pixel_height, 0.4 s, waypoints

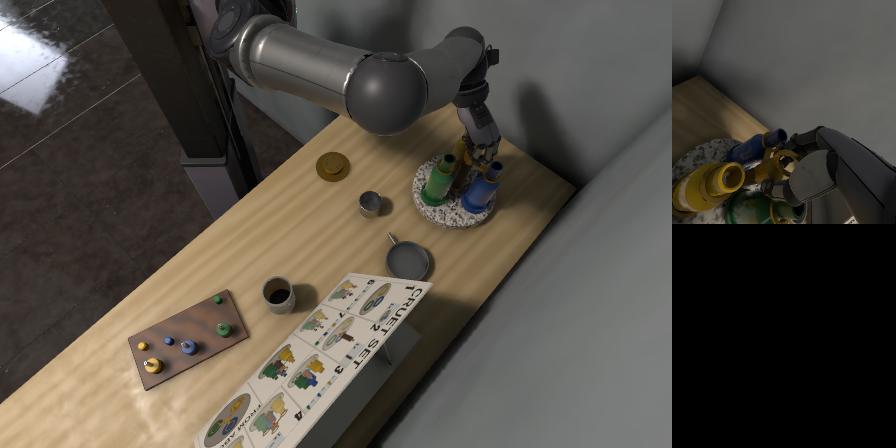R 268 699 475, 0 100 0, 51 0 -86, 24, tips 13 19 105, 20 57 105, 6 55 106, -8 34 55. Base. Camera 873, 0 91 42, 100 0 0

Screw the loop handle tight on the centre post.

R473150173500552500482t501514497i499495499m499493497r500500498 B500500500
